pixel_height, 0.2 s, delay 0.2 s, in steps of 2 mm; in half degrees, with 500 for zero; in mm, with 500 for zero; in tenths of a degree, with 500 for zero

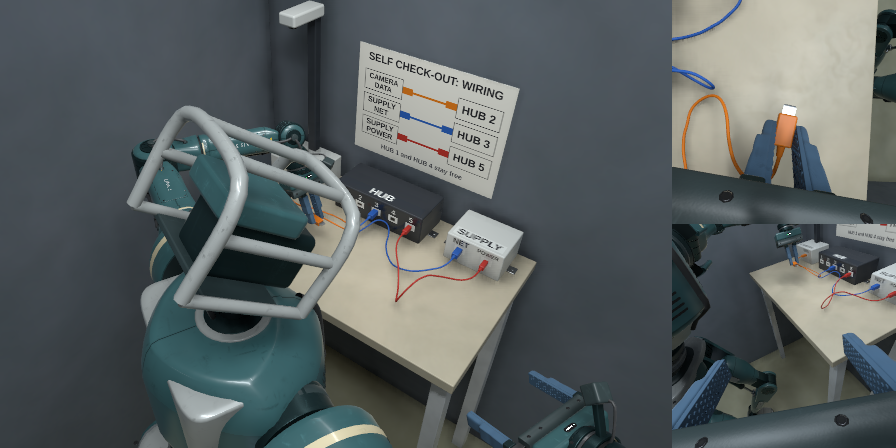R 260 682 442, -48 38 79, 84 -5 53, 110. L -29 840 1044, 29 92 -27, -70 1 -71, 17. Base. Camera 1808, 2 64 77, 100 -3 0

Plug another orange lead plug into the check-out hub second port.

L321212484500466500483
